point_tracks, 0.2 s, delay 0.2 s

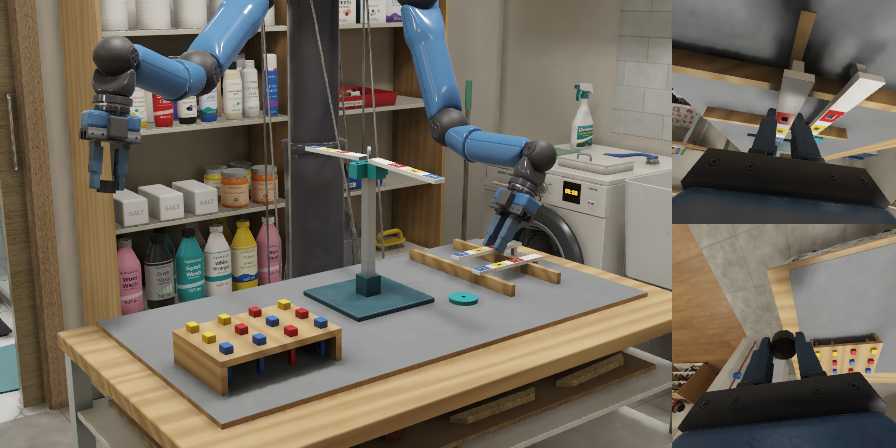R -404 -72 1569, -7 100 1, 83 6 55, 33. L 350 44 1963, -46 88 -10, 57 21 -79, 23. Base. Camera 612, 0 -97 -26
0: (110.6, 114.0, 1.568)
1: (91.2, 180.7, 1.555)
2: (120.4, 183.1, 1.584)
10: (518.0, 195.4, 1.975)
11: (500.9, 245.4, 1.946)
12: (486.9, 240.9, 1.980)
base: (0.000, 0.000, 0.000)

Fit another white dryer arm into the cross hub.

0: (110.5, 113.9, 1.569)
1: (94.4, 180.9, 1.558)
2: (117.1, 182.8, 1.581)
10: (522.0, 164.0, 1.936)
11: (503.5, 214.3, 1.911)
12: (493.0, 211.6, 1.937)
